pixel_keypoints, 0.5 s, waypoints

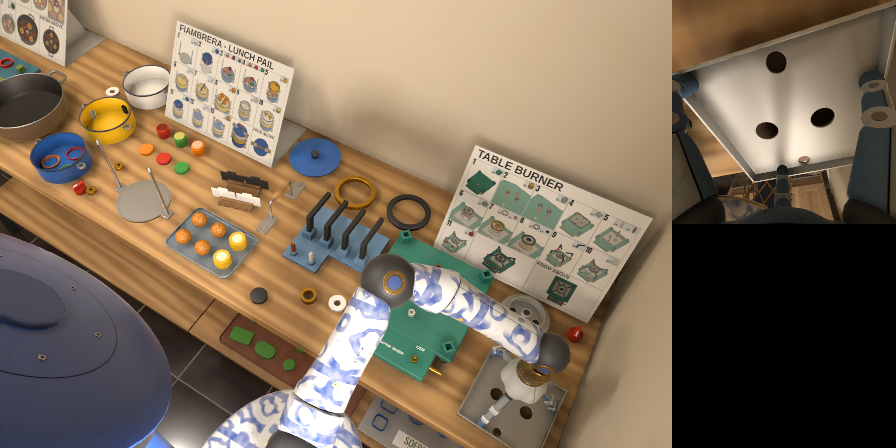R 381 378 1185, -2 57 82, 19 81 -56, 142, tips 0 -96 134, 81 44 142, -81 44 142. Base. Camera 2079, 1 -58 -81

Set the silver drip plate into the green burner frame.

R675671482646653484673759482t500463462i533526454m465526451 B500500500
